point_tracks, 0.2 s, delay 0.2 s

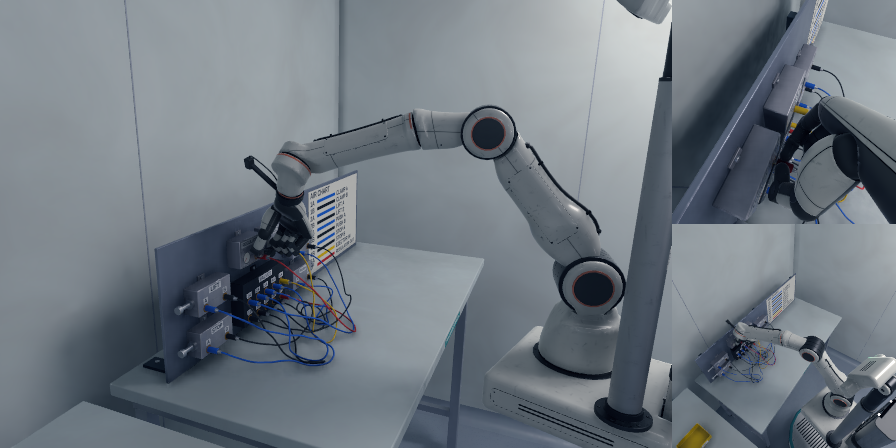R -188 88 1298, -50 86 11, 36 8 93, 0, tips 26 51 155, 26 78 157, 9 64 89, -14 61 80, -31 59 72. Base. Camera 1471, 1 -97 -26
0: (283.5, 216.7, 1.284)
1: (258.4, 257.6, 1.288)
2: (262.3, 257.8, 1.307)
3: (0.026, 0.051, 0.155)
4: (0.026, 0.078, 0.157)
5: (0.009, 0.064, 0.089)
6: (-0.014, 0.061, 0.080)
7: (-0.031, 0.059, 0.072)
base: (0.000, 0.000, 0.000)

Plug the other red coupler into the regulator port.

0: (285.5, 216.8, 1.282)
1: (260.4, 257.8, 1.286)
2: (264.3, 258.0, 1.305)
3: (0.025, 0.053, 0.154)
4: (0.026, 0.076, 0.156)
5: (0.009, 0.062, 0.097)
6: (-0.014, 0.059, 0.086)
7: (-0.030, 0.057, 0.078)
